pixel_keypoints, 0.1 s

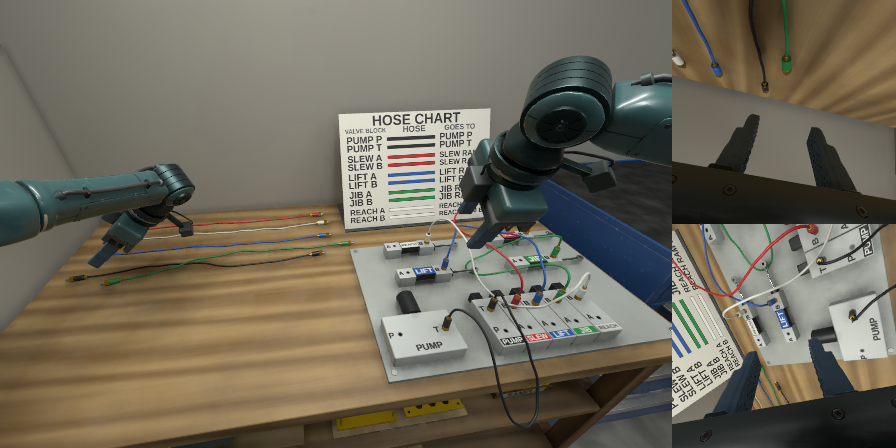R 205 1 439, 0 52 85, -1 85 -52, 50. L -458 53 575, -77 60 23, 18 56 -81, 50. Base. Head 0 34. Camera 1345, 0 -83 -56

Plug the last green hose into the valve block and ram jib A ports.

R675419501 L307505534260572528276538526 B500500500
